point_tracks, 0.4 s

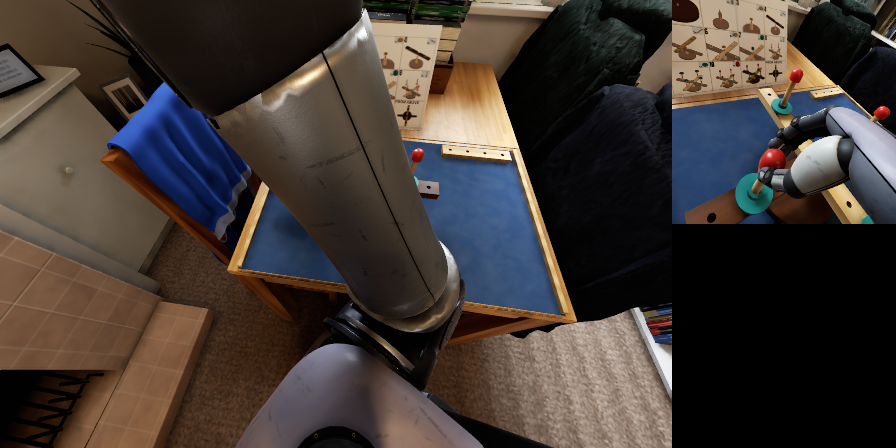R -98 -189 545, -18 11 98, 91 -36 21, 18, tips 12 23 105, 20 53 105, 6 54 105, -8 37 47. Base. Head -52 59. Camera 594, 0 -51 -86
0: (291.6, 107.4, 0.427)
1: (282.9, 140.5, 0.541)
2: (299.1, 135.5, 0.549)
3: (0.012, 0.023, 0.105)
4: (0.020, 0.053, 0.105)
5: (0.006, 0.054, 0.105)
6: (-0.008, 0.037, 0.047)
base: (0.000, 0.000, 0.000)
head: (-0.902, 1.033)

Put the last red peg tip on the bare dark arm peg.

0: (291.6, 106.1, 0.424)
1: (282.1, 139.9, 0.537)
2: (299.8, 134.5, 0.546)
3: (0.012, 0.020, 0.105)
4: (0.020, 0.055, 0.105)
5: (0.005, 0.056, 0.105)
head: (-0.902, 1.031)
